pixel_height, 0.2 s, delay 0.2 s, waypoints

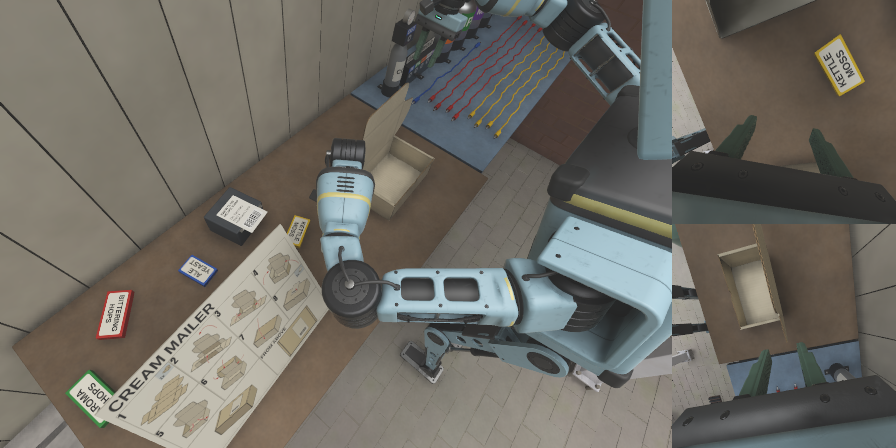R 279 523 849, -14 98 -13, -79 -3 62, 36. L 70 740 465, 3 99 -14, -43 14 89, 74. Base. Camera 858, 6 86 51, 100 -7 0

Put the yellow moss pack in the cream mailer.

R423058332500500500500 L307217108492431521500 B500500500
